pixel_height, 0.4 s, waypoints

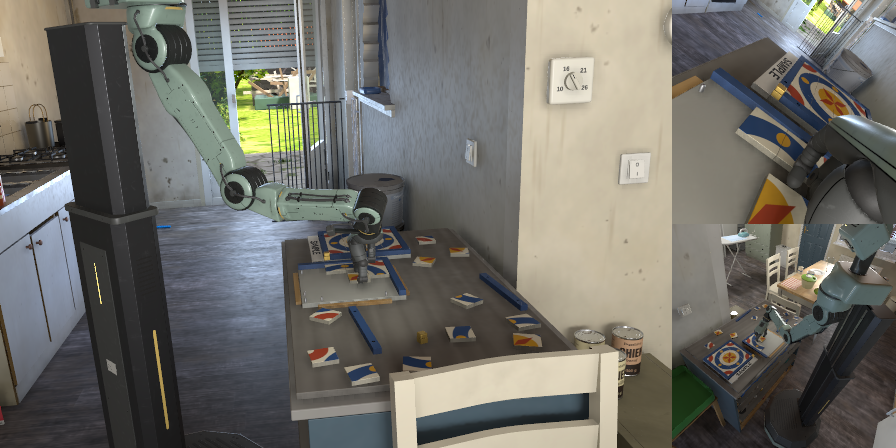R 36 583 1516, 0 100 3, -8 -3 100, 33, tips 20 20 134, 21 92 135, 8 53 76, -14 51 68. Base. Camera 617, -1 27 96, 100 5 0

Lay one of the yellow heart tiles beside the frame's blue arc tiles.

R357273041515498502503t499498504i499502504m500499506r500499505 B500500500
